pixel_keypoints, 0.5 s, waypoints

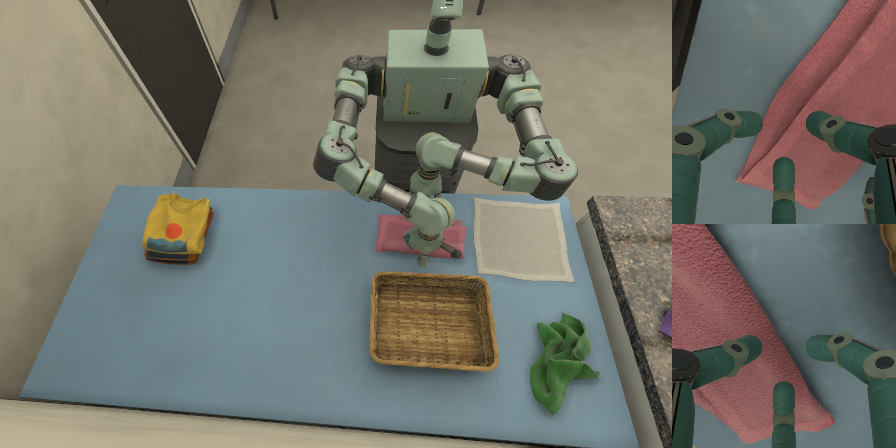R 253 80 1068, 8 41 91, -92 38 -9, 38, tips 0 -27 146, 24 14 147, -24 14 147. L 267 -59 1123, 6 56 82, 79 47 -38, 38, tips 0 27 147, 23 -13 147, -24 -14 147. Base. Camera 1835, -7 -49 -87

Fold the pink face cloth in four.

R587520530592537527572549526t500500500i501500499m500500500 L588442518591485516574472516t500500501i500500500m500500500
